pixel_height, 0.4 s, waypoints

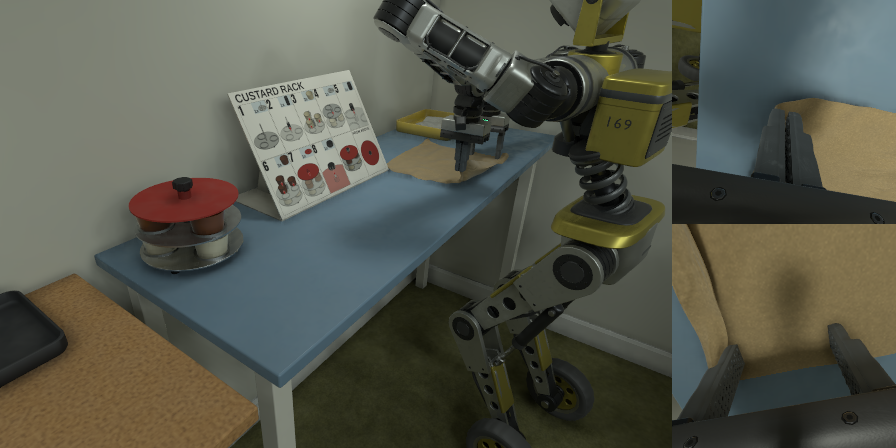R 460 448 1331, 3 100 -3, -79 4 61, 71. L 321 404 1095, 1 100 0, -79 0 61, 2. Base. Camera 463, 0 46 89, 100 0 0

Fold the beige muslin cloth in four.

R486153013500500499512 L460165059500500500503 B500500500
